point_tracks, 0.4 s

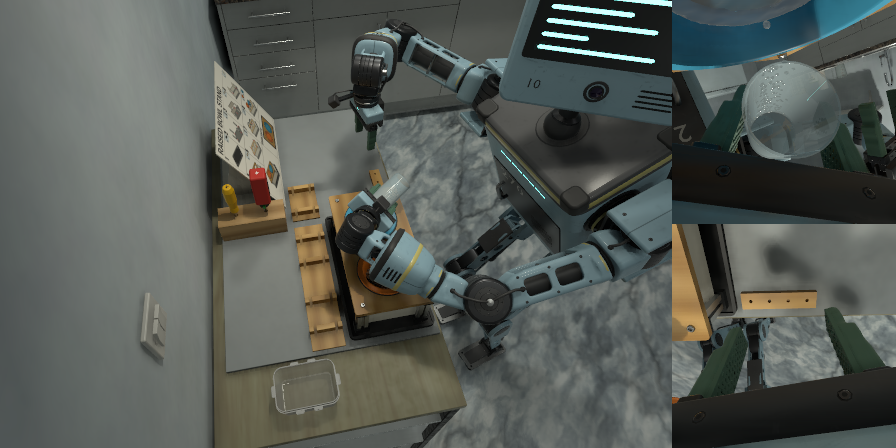R 80 -243 1168, 3 59 81, -38 -75 55, 68. L 127 -70 1098, 41 -44 80, -68 -73 -5, 55. Base. Camera 1858, -2 -59 -81
0: (365.3, 100.2, 1.071)
1: (370.6, 145.9, 1.144)
2: (357.4, 125.8, 1.192)
10: (367.4, 215.8, 1.002)
11: (373.9, 185.8, 1.096)
12: (393.3, 206.8, 1.100)
base: (0.000, 0.000, 0.000)

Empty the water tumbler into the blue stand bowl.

10: (366.1, 218.3, 1.004)
11: (374.5, 187.7, 1.094)
12: (392.2, 205.6, 1.097)
